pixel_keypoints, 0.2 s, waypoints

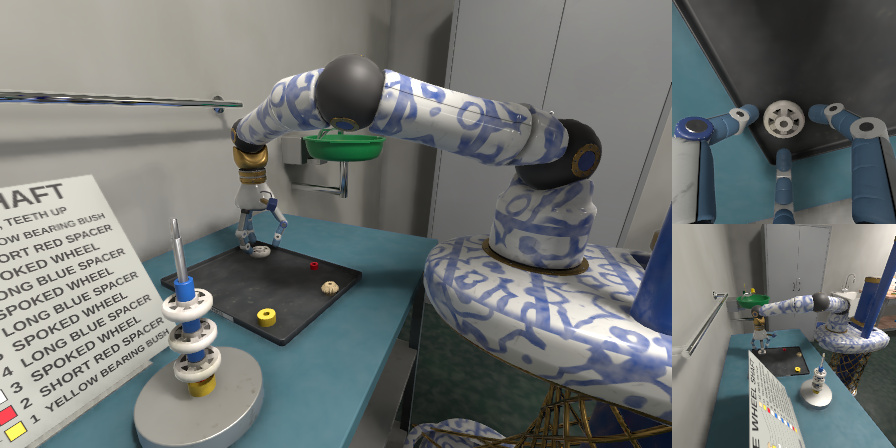R -186 44 762, 1 94 33, -99 5 -11, 60, tips 0 -38 147, 32 19 147, -33 19 146. Base. Camera 338, 1 -94 -34

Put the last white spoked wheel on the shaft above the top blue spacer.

R418463507441532507405535506t500500500i500500500m500500500 B500500500
